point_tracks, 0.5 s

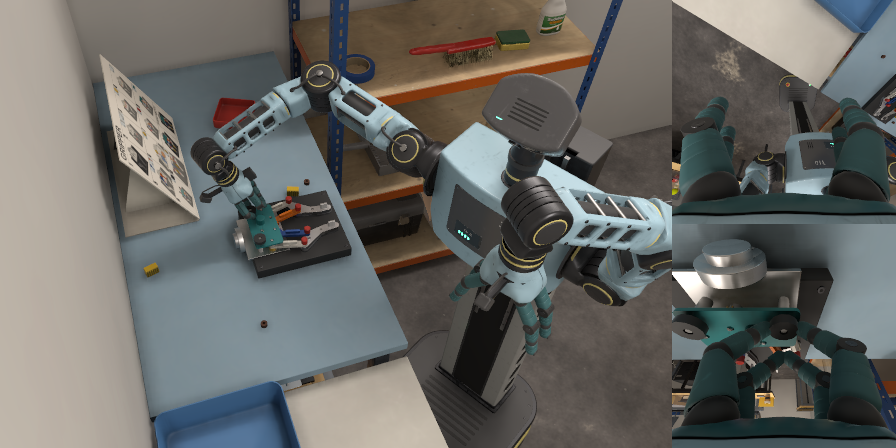R -200 -45 1719, 38 49 79, -33 -72 61, 22, tips 19 -19 130, 19 19 130, -19 5 130, -19 -5 130. L 240 129 1005, -2 65 76, -74 -52 42, 112, tips 19 66 131, 19 -66 131, -19 -66 131, -19 66 131. Base. Camera 1375, 2 -65 -76
0: (230.8, 179.3, 1.625)
1: (257.1, 211.0, 1.706)
2: (252.8, 199.1, 1.732)
3: (0.019, -0.019, 0.130)
4: (0.019, 0.019, 0.130)
5: (-0.019, 0.005, 0.130)
6: (-0.019, -0.005, 0.130)
10: (517.2, 261.4, 0.914)
11: (462.1, 285.8, 1.033)
12: (537.9, 337.8, 0.977)
13: (0.019, 0.066, 0.131)
14: (0.019, -0.066, 0.131)
15: (-0.019, -0.066, 0.131)
16: (-0.019, 0.066, 0.131)
base: (0.000, 0.000, 0.000)

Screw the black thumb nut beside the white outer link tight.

0: (231.4, 174.3, 1.635)
1: (254.4, 210.7, 1.707)
2: (256.2, 202.6, 1.724)
3: (0.019, 0.003, 0.120)
4: (0.019, -0.013, 0.114)
5: (-0.019, -0.023, 0.110)
6: (-0.019, 0.024, 0.109)
10: (517.2, 261.1, 0.914)
11: (462.2, 285.6, 1.034)
12: (538.0, 337.5, 0.977)
